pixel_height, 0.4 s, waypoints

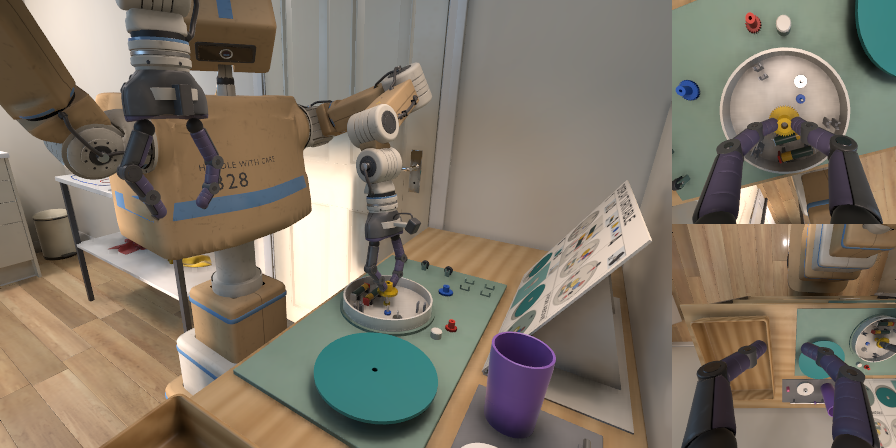R -189 115 423, 0 100 0, 61 0 79, 40, tips 0 -29 146, 0 28 146. L 108 342 646, 11 99 -13, -77 0 -64, 12, tips 0 15 146, 0 -13 146. Base. Camera 410, 0 32 95, 100 -1 0

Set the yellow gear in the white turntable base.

R180201295500500500501t500500500i500500500 L387286058500499500488t500492497i500511496 B500500500
